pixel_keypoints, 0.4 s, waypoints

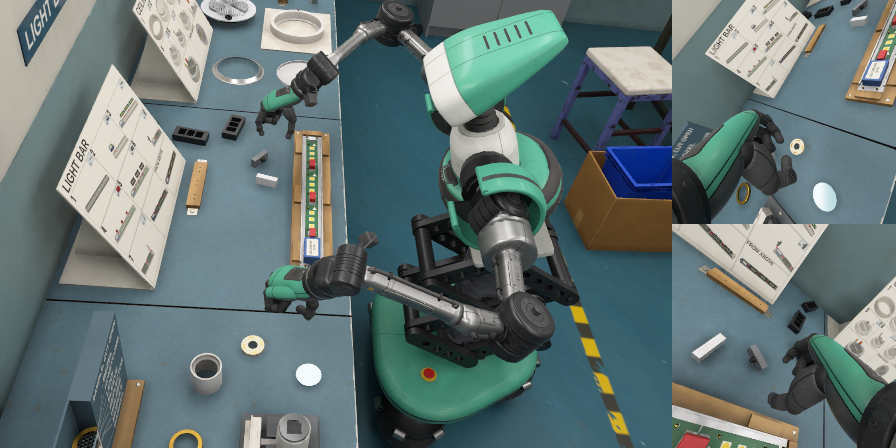R -156 -233 1652, -11 71 70, -99 -12 -3, 35, tips 15 13 125, 15 81 126, 7 44 74, -10 40 66, -21 39 59. L -83 154 1169, -12 71 69, 84 45 -32, 11, tips 17 -29 106, 18 -65 108, 7 -44 74, -10 -40 66, -21 -39 59. Base. Camera 1852, 12 -71 -69

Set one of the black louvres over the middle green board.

R400278541411340537388333540t500500500i500500500r500500499l500500500 L459560500460631501448620499t500500500i500500500m500500500r500500500l500500500 B500500500
